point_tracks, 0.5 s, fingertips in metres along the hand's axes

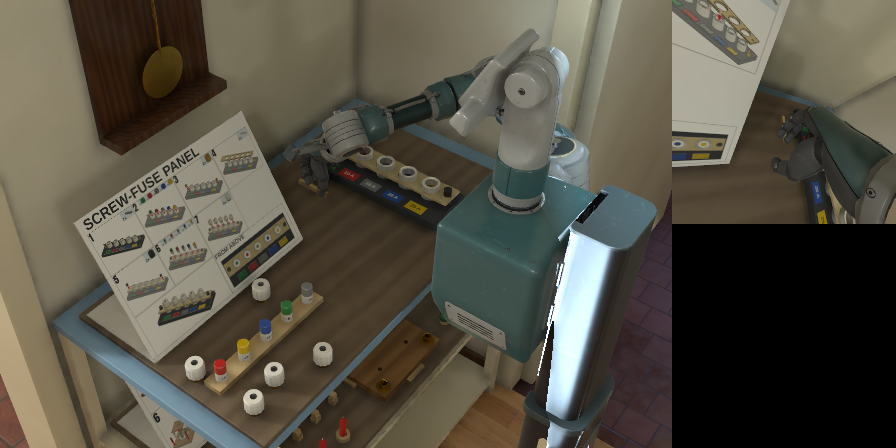R -40 -81 1859, -1 74 67, -41 -62 67, 31, tips 15 24 124, 24 70 125, 7 70 125, -10 40 66, -21 39 60. Base. Camera 1309, 0 -74 -67
0: (315.0, 136.7, 1.778)
1: (320.5, 190.9, 1.842)
2: (310.8, 176.3, 1.876)
3 thumb: (0.015, 0.024, 0.124)
4 index: (0.024, 0.070, 0.125)
5 middle: (0.007, 0.070, 0.125)
6 ring: (-0.010, 0.040, 0.066)
7 little: (-0.021, 0.039, 0.060)
base: (0.000, 0.000, 0.000)

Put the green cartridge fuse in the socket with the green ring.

0: (302.8, 178.4, 1.684)
1: (312.4, 233.7, 1.748)
2: (296.6, 218.8, 1.780)
3 thumb: (0.015, 0.022, 0.124)
4 index: (0.024, 0.071, 0.125)
5 middle: (0.007, 0.072, 0.125)
7 little: (-0.022, 0.039, 0.060)
